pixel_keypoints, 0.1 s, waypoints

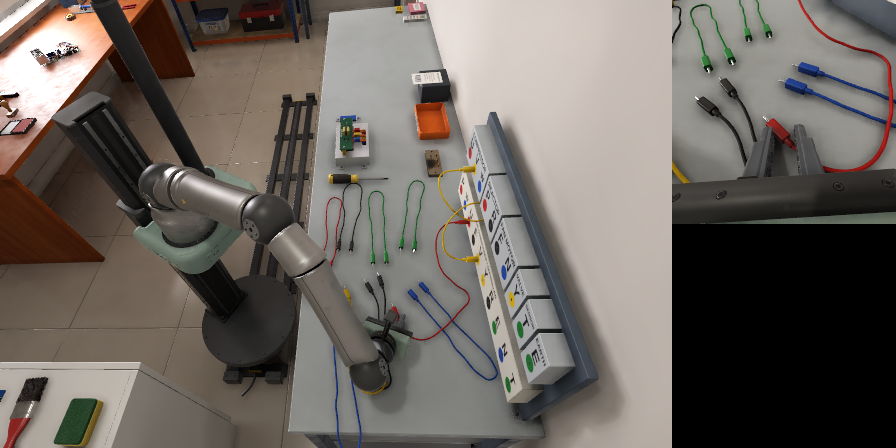R 153 237 933, 39 -26 88, 91 26 -33, 21. Base. Camera 1710, -10 -61 -79

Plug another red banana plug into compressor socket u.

R547672502550630504568639501 B500500500
